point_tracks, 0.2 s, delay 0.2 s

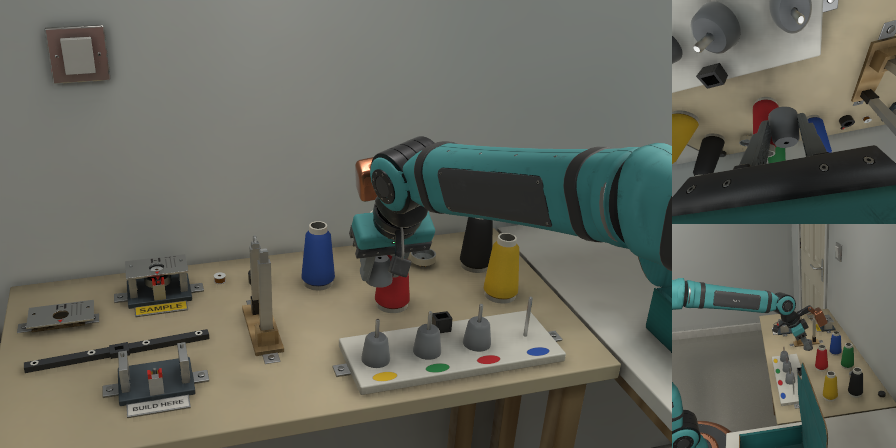R 68 70 1212, -13 60 79, -97 11 -24, 37. Camera 734, 1 -88 -47
0: (394.2, 221.4, 1.117)
1: (397.2, 266.4, 1.219)
2: (361.5, 271.0, 1.205)

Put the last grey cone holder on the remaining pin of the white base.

0: (483.4, 206.2, 1.078)
1: (477.2, 254.3, 1.179)
2: (445.4, 258.4, 1.167)
